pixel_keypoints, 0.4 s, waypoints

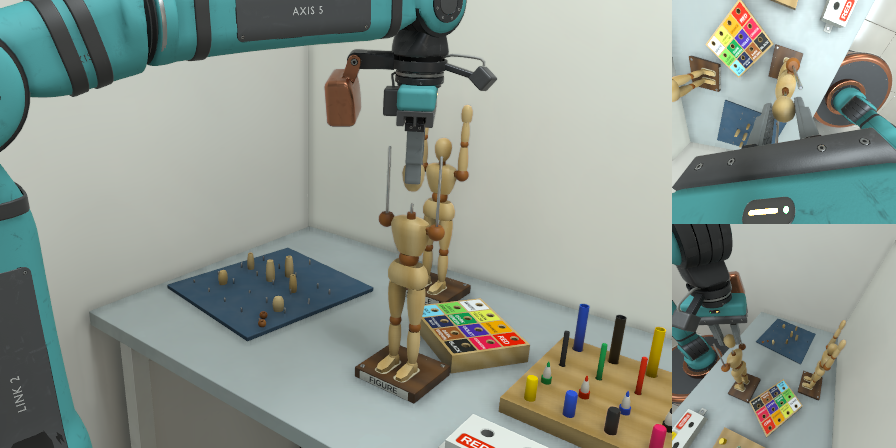R 107 -73 929, -2 94 35, -17 34 -92, 29. Camera 577, 2 -94 -34

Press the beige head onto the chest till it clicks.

R582303502576431487576436516
